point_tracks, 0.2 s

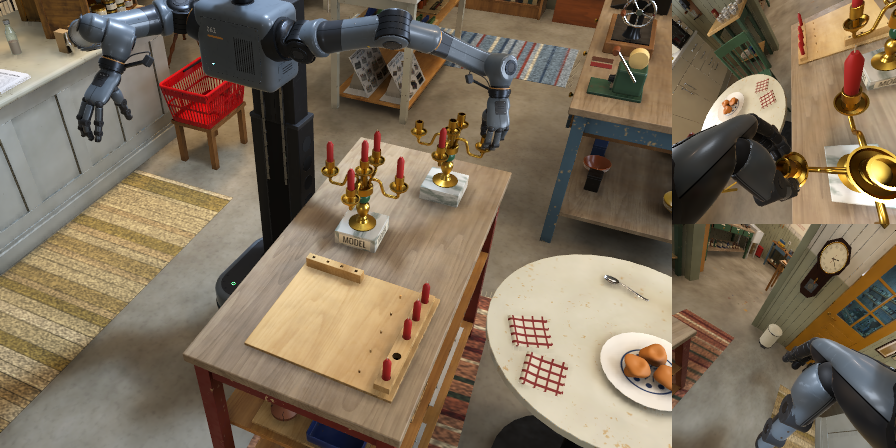R -575 -252 1546, 0 77 63, -49 55 -68, 96, tips 17 -13 122, 29 106 123, 6 107 125, -18 107 121. L 457 -261 1846, -8 55 83, -9 -83 54, 35, tips 16 -21 123, 26 -73 125, 6 -73 125, -13 -41 66. Base. Camera 1205, 0 -78 -63
0: (99.0, 81.4, 1.470)
1: (127.0, 114.9, 1.585)
2: (93.4, 134.8, 1.507)
3: (0.017, -0.013, 0.122)
4: (0.029, 0.106, 0.123)
5: (0.006, 0.107, 0.125)
6: (-0.018, 0.107, 0.121)
10: (496.2, 110.1, 1.746)
11: (482.4, 131.0, 1.861)
12: (486.5, 144.7, 1.831)
13: (0.016, -0.021, 0.123)
14: (0.026, -0.073, 0.125)
15: (0.006, -0.073, 0.125)
16: (-0.013, -0.041, 0.066)
base: (0.000, 0.000, 0.000)

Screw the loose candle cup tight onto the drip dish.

0: (99.0, 81.4, 1.470)
1: (126.9, 114.9, 1.585)
2: (93.3, 134.8, 1.507)
10: (500.5, 109.0, 1.750)
11: (479.1, 131.3, 1.857)
12: (490.1, 143.8, 1.833)
13: (0.017, -0.021, 0.123)
14: (0.025, -0.073, 0.125)
16: (-0.013, -0.040, 0.066)
